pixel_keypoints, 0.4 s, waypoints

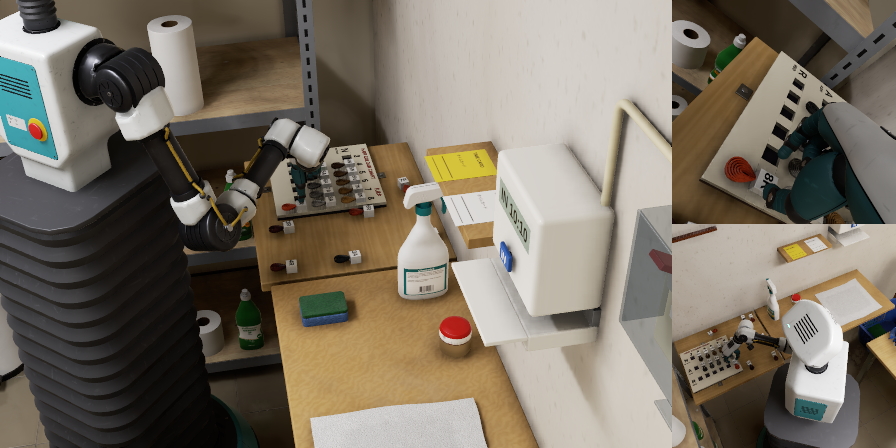R -86 -76 2209, 0 79 61, -15 -61 78, 17, tips 15 25 124, 16 69 125, 6 44 67, -10 42 59, -22 41 53. Base. Camera 2092, -5 -81 -58

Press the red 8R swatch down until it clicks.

R459395509463463510461453508t500500500i500500500m500500503r500499504l500499505 B500500500
